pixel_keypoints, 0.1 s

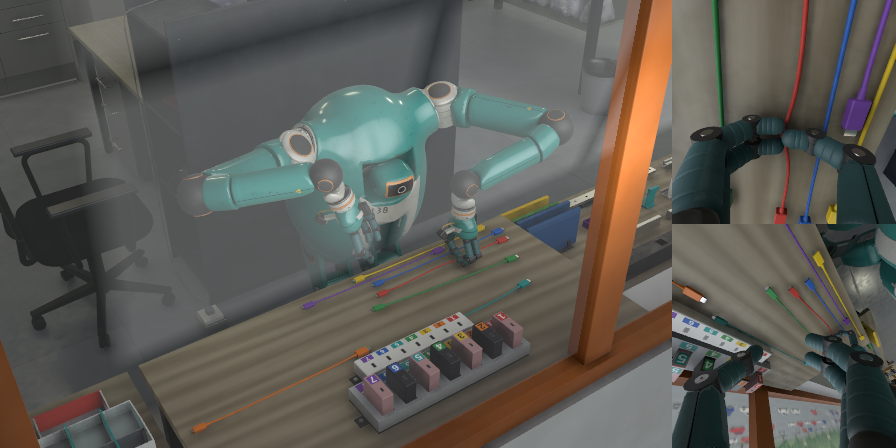R 80 52 1784, 43 66 62, 13 -72 68, 46, tips 0 -32 145, 12 31 147, -12 31 147. L 329 97 2055, 4 83 55, -54 -44 71, 0, tips 0 7 125, 12 -7 127, -12 -7 128. Base. Camera 1233, -4 -83 -55

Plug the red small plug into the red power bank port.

R512480500532547501535519499t500500500i500499500m500500500 L625491496t500493497i500505498m500507498 B500500500
